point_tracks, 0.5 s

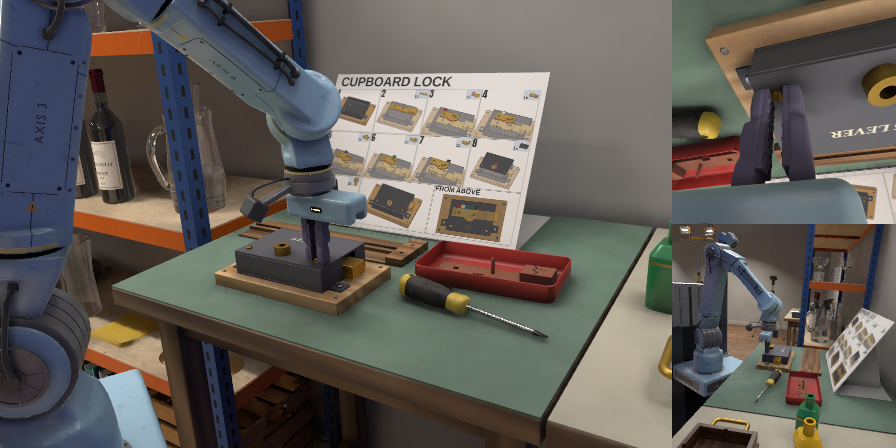R -29 38 842, 7 94 32, -81 -13 57, 8. Base. Camera 375, -7 -94 -32
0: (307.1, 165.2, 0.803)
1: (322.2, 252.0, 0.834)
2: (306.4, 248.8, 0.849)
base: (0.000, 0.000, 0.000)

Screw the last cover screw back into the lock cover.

0: (302.7, 167.6, 0.801)
1: (323.2, 255.3, 0.827)
2: (298.7, 250.4, 0.852)
